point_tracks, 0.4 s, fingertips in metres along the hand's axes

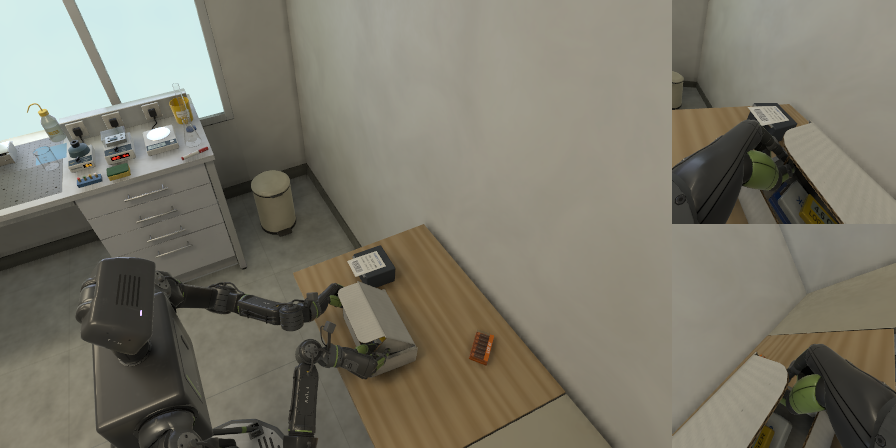R 137 358 1229, 71 -16 68, 65 51 -56, 0, tips 17 41 124, 17 55 126, 6 45 63, -10 43 56, -22 42 51. L 63 242 1351, 93 29 24, -5 72 -69, 0, tips 17 -41 124, 16 -57 126, 7 -45 63, -10 -43 56, -22 -42 51. Base. Camera 2106, -5 -70 -71
0: (354.3, 364.4, 1.147)
1: (380.4, 346.0, 1.234)
2: (385.4, 350.8, 1.223)
3 thumb: (0.017, 0.041, 0.124)
4 index: (0.017, 0.055, 0.126)
5 middle: (0.006, 0.045, 0.063)
6 ring: (-0.010, 0.043, 0.056)
7 little: (-0.022, 0.042, 0.051)
10: (319.3, 290.4, 1.322)
11: (355.0, 302.8, 1.344)
12: (355.1, 297.5, 1.358)
13 thumb: (0.017, -0.041, 0.124)
14 index: (0.016, -0.057, 0.126)
15 middle: (0.007, -0.045, 0.063)
16 ring: (-0.010, -0.043, 0.056)
17 little: (-0.022, -0.042, 0.051)
base: (0.000, 0.000, 0.000)

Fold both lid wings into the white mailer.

0: (357.5, 372.2, 1.148)
1: (380.2, 351.4, 1.241)
2: (385.7, 355.7, 1.231)
3 thumb: (0.016, 0.061, 0.116)
4 index: (0.021, 0.028, 0.113)
5 middle: (0.006, 0.045, 0.062)
7 little: (-0.021, 0.041, 0.052)
10: (318.2, 289.6, 1.343)
11: (353.1, 303.2, 1.362)
12: (353.4, 297.9, 1.376)
13 thumb: (0.018, -0.062, 0.116)
14 index: (0.021, -0.030, 0.113)
16 ring: (-0.011, -0.042, 0.056)
